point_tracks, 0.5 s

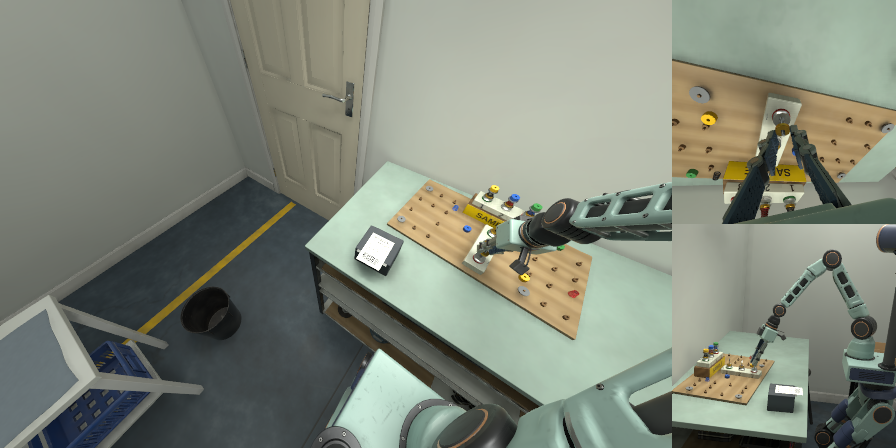R 460 75 676, 9 29 95, -98 -17 14, 22. Base. Camera 672, 0 -62 -78
0: (514.1, 239.3, 0.562)
1: (494.8, 249.3, 0.673)
2: (479.7, 246.7, 0.679)
base: (0.000, 0.000, 0.000)

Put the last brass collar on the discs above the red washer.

0: (510.9, 242.6, 0.572)
1: (491.4, 251.7, 0.684)
2: (478.5, 249.5, 0.689)
